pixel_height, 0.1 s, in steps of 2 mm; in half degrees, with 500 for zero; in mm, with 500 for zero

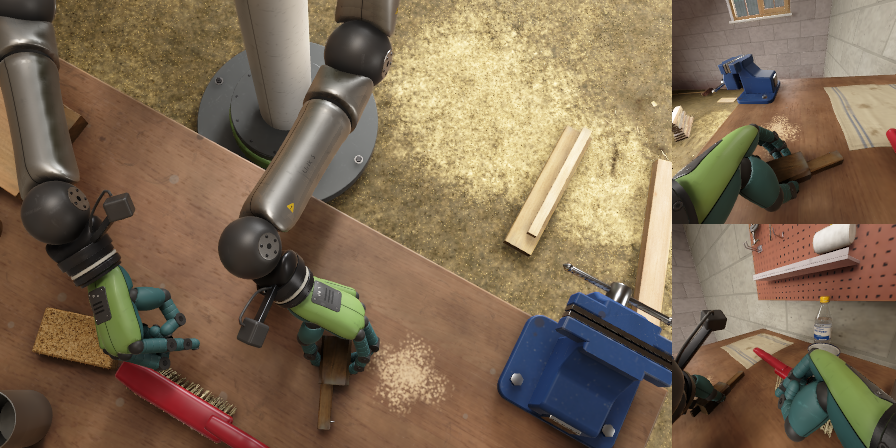R -170 794 56, 69 70 -21, -4 -26 -96, 0, tips 21 44 80, 18 48 125, 6 44 74, -10 40 66, -22 39 60. L 13 866 39, -1 86 -51, -100 4 8, 35, tips 15 -23 124, 23 -72 125, 6 -72 125, -10 -41 58, -22 -41 53. Camera 1766, 2 97 26, 100 -2 0

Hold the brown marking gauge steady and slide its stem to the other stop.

R195342484t501501500i499501500m500500500r500500500l500500500 L334353452500511500485t504464486i498519495m499519493r500500498l500500499
